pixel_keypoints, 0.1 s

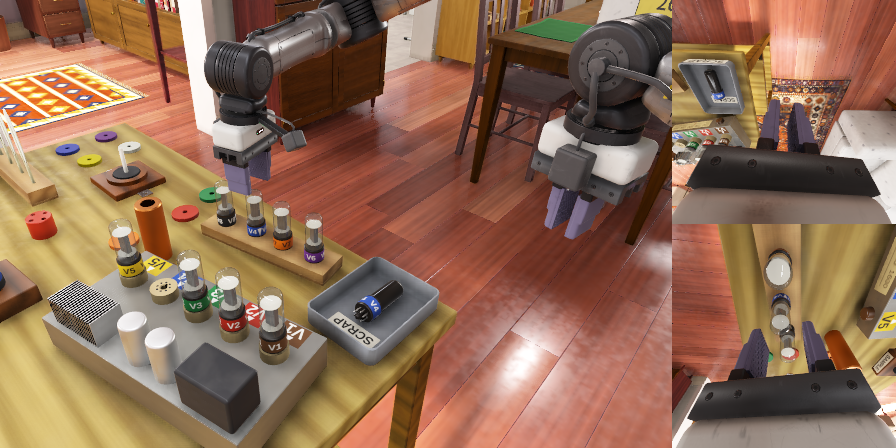R -138 -74 788, -2 82 57, -45 50 -74, 44. L 258 -6 541, -2 82 57, 61 46 -64, 14. Base. Camera 519, 2 -82 -57

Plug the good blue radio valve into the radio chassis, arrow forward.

R407325501424420501402445501 B500500500
